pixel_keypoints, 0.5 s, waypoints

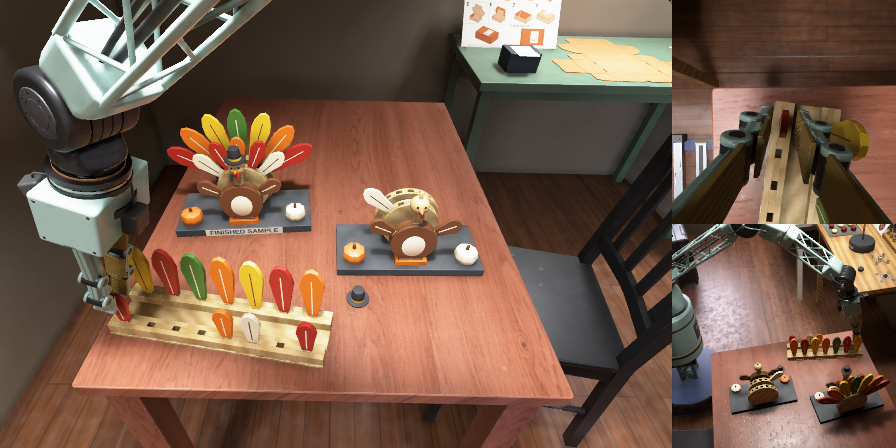R -361 109 647, -27 70 66, 16 -64 75, 27. Base. Camera 616, 2 -76 -65

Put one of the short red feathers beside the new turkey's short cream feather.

R271531511275612526282598494 B500500500
